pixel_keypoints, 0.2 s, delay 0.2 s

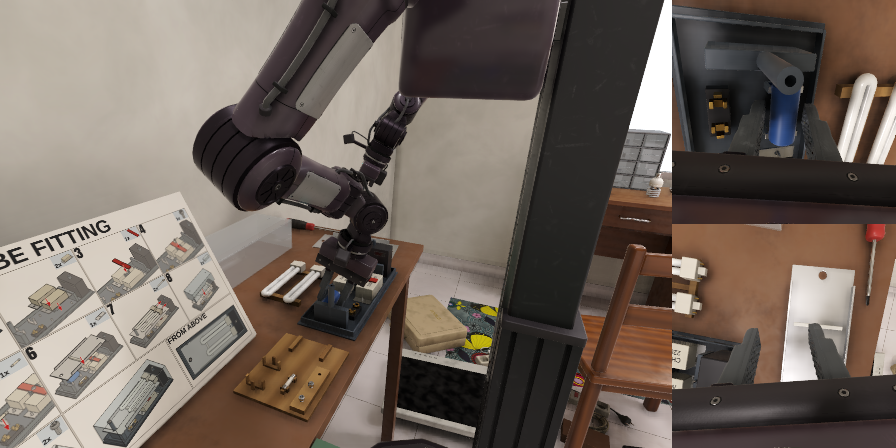R 45 -61 1027, -44 82 38, 15 -34 93, 44. L -10 156 798, -33 86 40, -86 -44 24, 33. Base. Camera 454, 2 -94 -35

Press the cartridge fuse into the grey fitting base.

R536407500 L517520485487584484508602483 B500500500
